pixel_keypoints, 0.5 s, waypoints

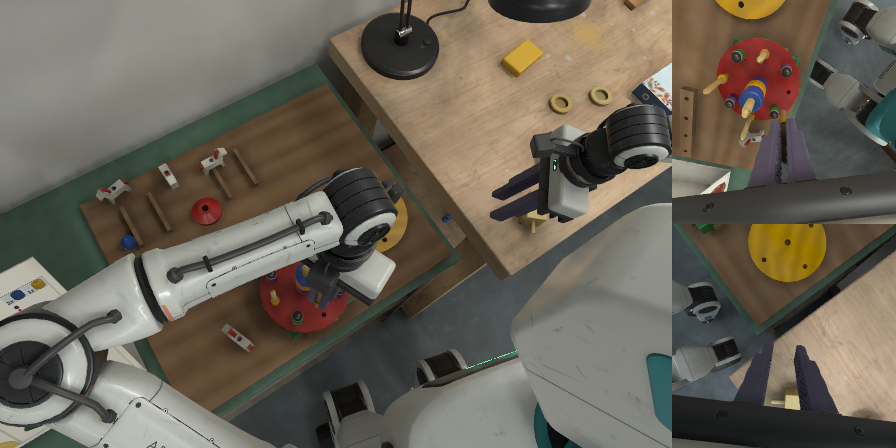R 281 -33 798, -32 28 91, 21 -91 35, 28. L -23 105 684, -17 47 86, 84 53 -12, 7. Base. Camera 871, 7 -34 -94

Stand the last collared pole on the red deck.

R714431500 L502577600495625586484616584 B500500500
